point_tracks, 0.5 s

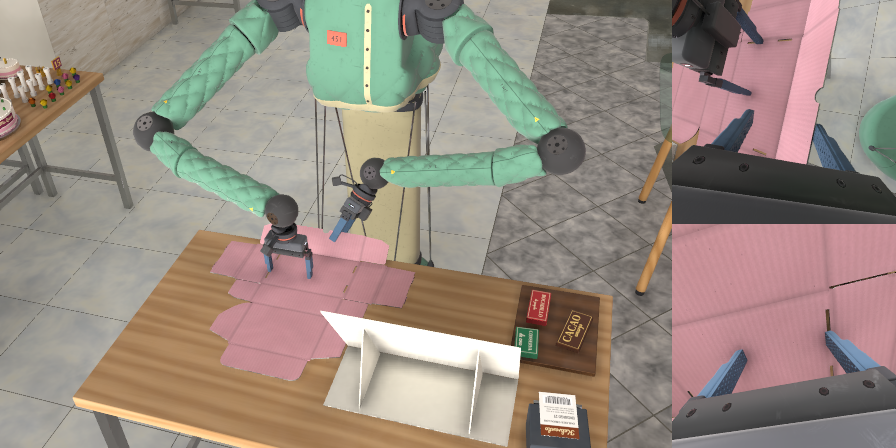R -131 131 2040, 6 80 60, -95 -15 29, 110. L 8 30 2072, -49 82 28, 30 -14 94, 81. Base. Camera 1346, -6 -79 -61
0: (284.4, 235.9, 1.968)
1: (310.3, 272.9, 2.021)
2: (267.7, 265.4, 2.059)
10: (358.8, 198.7, 2.039)
11: (343.0, 230.9, 2.120)
12: (332.6, 236.2, 2.025)
base: (0.000, 0.000, 0.000)

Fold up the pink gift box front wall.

0: (284.4, 238.8, 1.976)
1: (310.3, 275.5, 2.030)
2: (267.7, 268.1, 2.067)
10: (354.1, 218.3, 1.944)
11: (337.6, 237.1, 2.054)
12: (326.1, 255.5, 1.973)
